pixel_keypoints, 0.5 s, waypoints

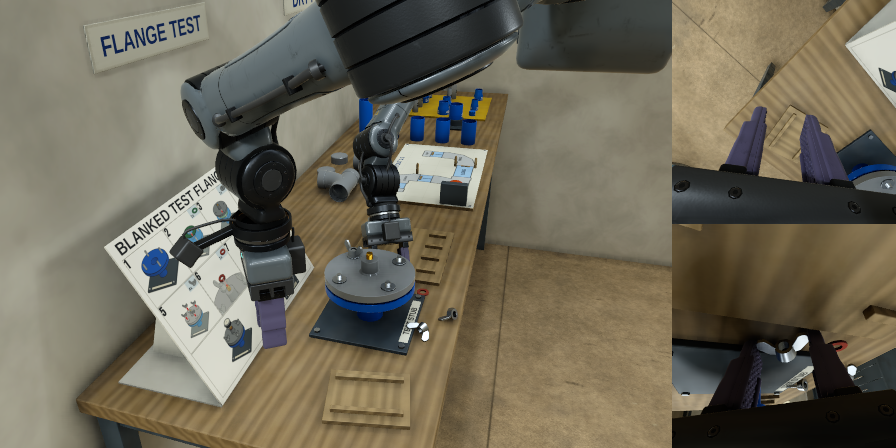R 116 114 1128, 12 99 -10, 98 -10 18, 46. L -81 127 684, 3 89 45, -27 -43 86, 35. Base. Camera 636, -3 -89 -45

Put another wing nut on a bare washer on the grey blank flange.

R546474504540562504567557503 L426525500 B500500500
